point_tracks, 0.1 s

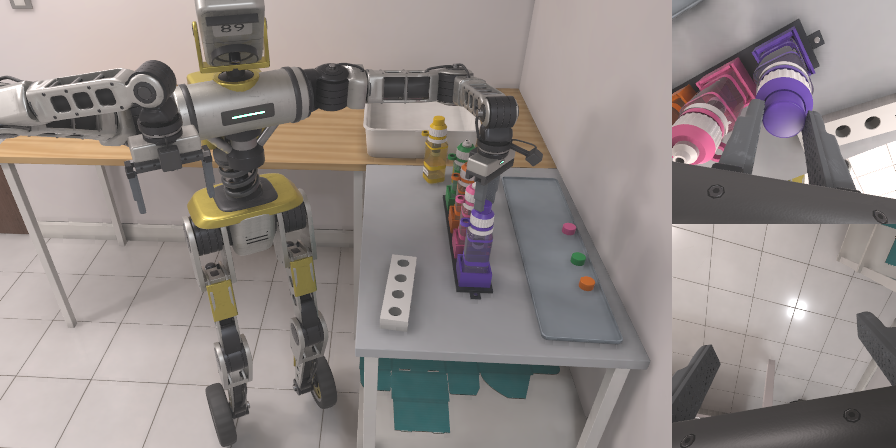R -282 -47 1001, 2 81 58, 92 -25 32, 110. L 322 -49 1229, 2 81 58, -70 42 -57, 32. Base. Camera 903, -2 -81 -58
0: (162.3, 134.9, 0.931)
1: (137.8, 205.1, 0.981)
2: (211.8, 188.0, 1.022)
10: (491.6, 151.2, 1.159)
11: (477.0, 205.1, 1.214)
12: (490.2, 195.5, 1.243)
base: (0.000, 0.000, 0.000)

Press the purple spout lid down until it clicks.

0: (162.2, 135.0, 0.932)
1: (137.7, 205.1, 0.981)
2: (211.7, 188.0, 1.022)
10: (491.4, 151.9, 1.160)
11: (477.6, 205.2, 1.216)
12: (489.4, 196.6, 1.243)
